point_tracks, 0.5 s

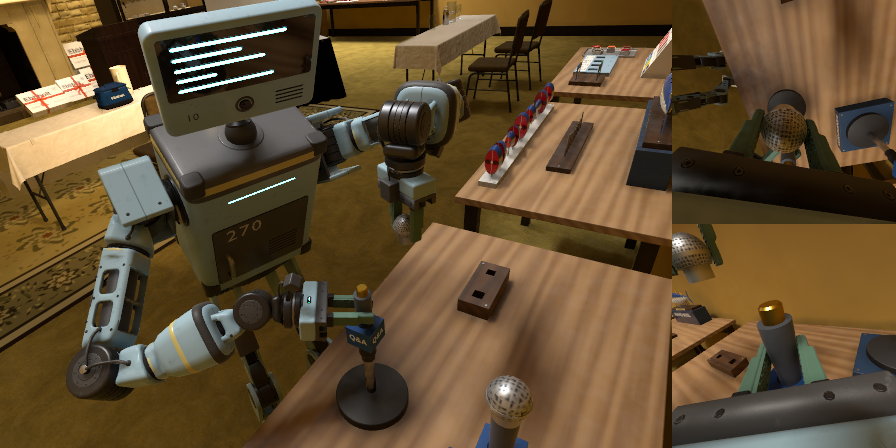R 57 160 798, 100 1 -1, -1 53 -85, 31. L 133 9 816, 10 84 53, 48 43 -76, 48. Base. Camera 1600, -11 -84 -53
0: (301.3, 308.7, 0.800)
1: (365.3, 299.9, 0.820)
2: (366.7, 319.1, 0.777)
10: (404.4, 170.2, 0.752)
11: (416.3, 235.6, 0.790)
12: (394.7, 220.0, 0.841)
base: (0.000, 0.000, 0.000)

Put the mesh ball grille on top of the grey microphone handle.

0: (301.2, 308.7, 0.799)
1: (365.3, 300.4, 0.819)
2: (366.5, 318.6, 0.778)
10: (357.1, 185.1, 0.672)
11: (373.7, 256.3, 0.711)
12: (351.4, 239.3, 0.759)
